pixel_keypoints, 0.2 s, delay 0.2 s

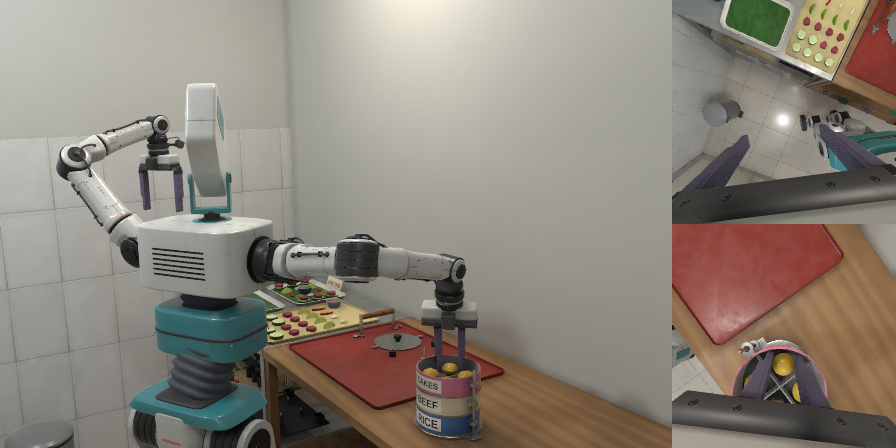R 279 347 1597, 7 95 32, 97 2 -25, 39. L -552 -54 2088, 3 98 17, 87 6 -49, 128. Base. Camera 1568, -3 -99 -17

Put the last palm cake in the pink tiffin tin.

R612635497598700498625703496 L324417500 B500500500
